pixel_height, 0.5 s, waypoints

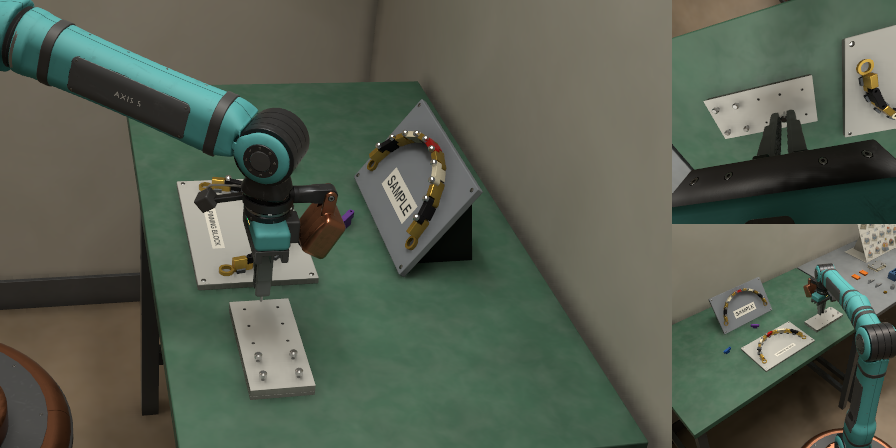R -22 939 1301, -1 100 -1, -22 0 98, 10. Camera 1027, 5 54 84, 100 -9 0

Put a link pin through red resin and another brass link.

R285202093501500500490
